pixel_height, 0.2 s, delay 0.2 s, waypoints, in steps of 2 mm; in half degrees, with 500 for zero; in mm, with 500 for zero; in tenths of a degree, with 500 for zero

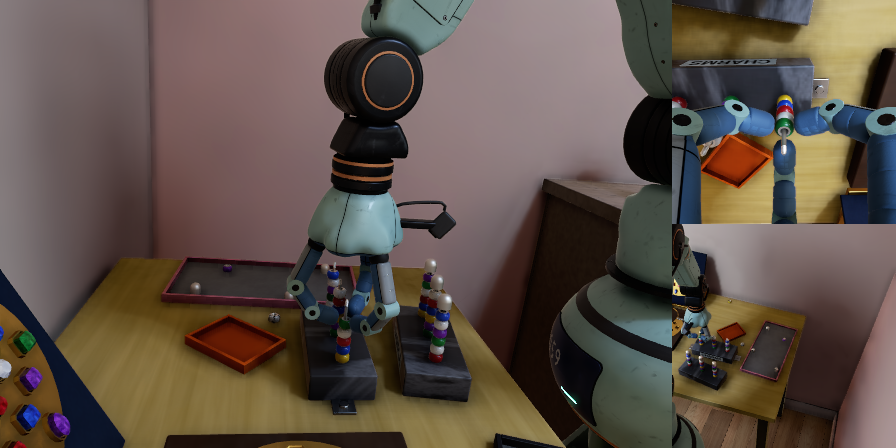R 33 253 473, 0 100 1, -41 1 -91, 18, tips 0 -17 132, 15 8 132, -15 9 132. Base. Camera 1150, 3 29 96, 100 -9 0

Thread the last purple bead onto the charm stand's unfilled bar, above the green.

R343278472500502501501t500500500i500499499m500500500 B500500500
